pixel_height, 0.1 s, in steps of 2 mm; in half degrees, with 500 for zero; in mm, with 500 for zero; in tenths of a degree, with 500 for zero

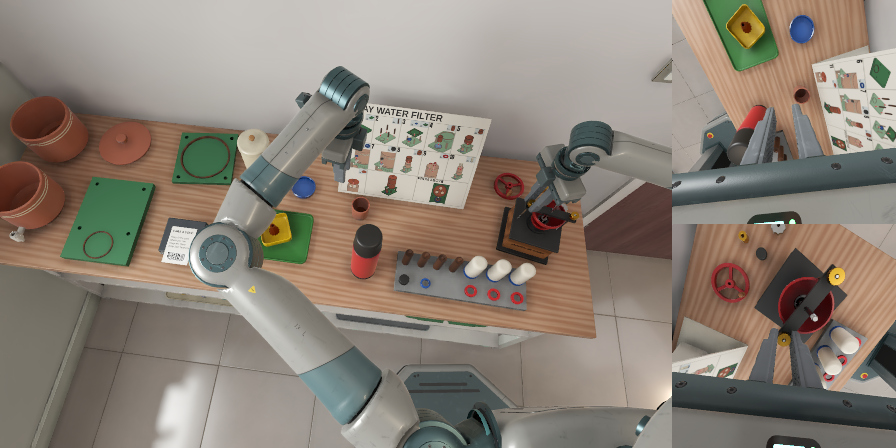R 497 947 471, 0 100 0, 17 0 -98, 19. L 14 827 492, 0 100 0, 33 0 95, 25. Base. Camera 1827, 0 92 40, 100 0 0

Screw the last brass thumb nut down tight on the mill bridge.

R532202440500502500515 L341170500500500500500 B500500500
